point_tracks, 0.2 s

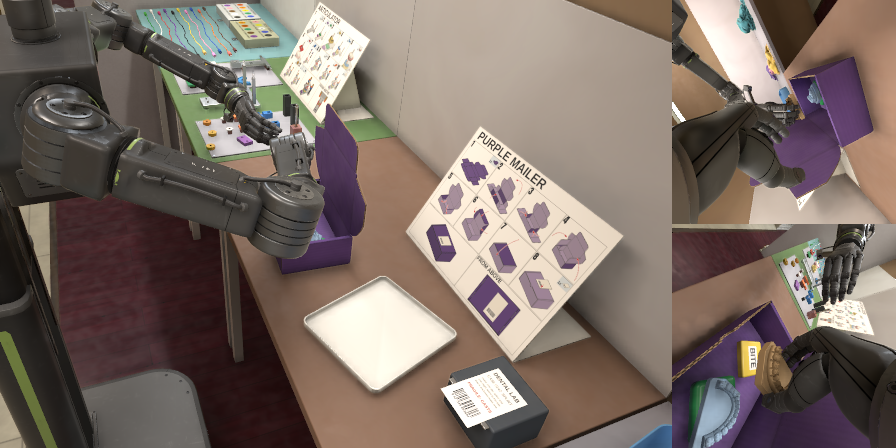R -81 -61 1237, 28 70 66, -34 -56 75, 45, tips 13 9 105, 17 67 105, 3 67 105, -11 60 102, -24 62 92. L -149 -216 1352, 91 40 13, 14 -58 80, 44, tips 13 -11 105, 18 -67 105, 3 -68 106, -11 -69 102, -23 -69 92. Base. Camera 807, 6 -80 -59
0: (279.8, 153.5, 1.158)
1: (303.0, 203.5, 1.213)
2: (294.4, 188.0, 1.262)
3: (0.013, 0.009, 0.105)
4: (0.017, 0.067, 0.105)
5: (0.003, 0.067, 0.105)
6: (-0.011, 0.060, 0.102)
7: (-0.024, 0.062, 0.092)
10: (227.8, 112.9, 1.336)
11: (276.7, 128.2, 1.378)
12: (270.7, 140.0, 1.327)
13: (0.013, -0.011, 0.105)
14: (0.018, -0.067, 0.105)
15: (0.003, -0.068, 0.106)
16: (-0.011, -0.069, 0.102)
17: (-0.023, -0.069, 0.092)
base: (0.000, 0.000, 0.000)

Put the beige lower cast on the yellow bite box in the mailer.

0: (275.9, 153.0, 1.215)
1: (297.1, 199.2, 1.275)
2: (291.6, 187.6, 1.312)
3: (0.014, 0.028, 0.102)
4: (0.017, 0.054, 0.103)
5: (0.003, 0.060, 0.104)
10: (227.7, 112.8, 1.337)
11: (276.7, 128.0, 1.378)
12: (270.6, 139.9, 1.327)
15: (0.003, -0.067, 0.106)
